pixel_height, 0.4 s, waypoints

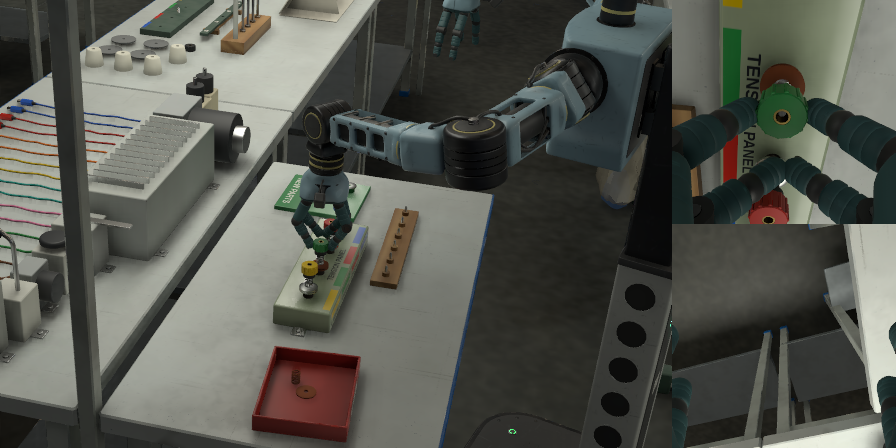R 303 696 2149, 0 100 0, -48 0 -88, 112, tips 19 -66 131, 19 66 131, -19 66 131, -19 -66 131. L 25 878 1584, 0 100 0, -99 0 12, 21, tips 18 18 131, 19 -20 131, -19 -5 127, -19 7 126. Base. Camera 981, 3 47 88, 100 -6 0

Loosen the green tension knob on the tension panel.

R456044285 L311238104500370500486t501487495i498520492m500506497r500495497 B500500500
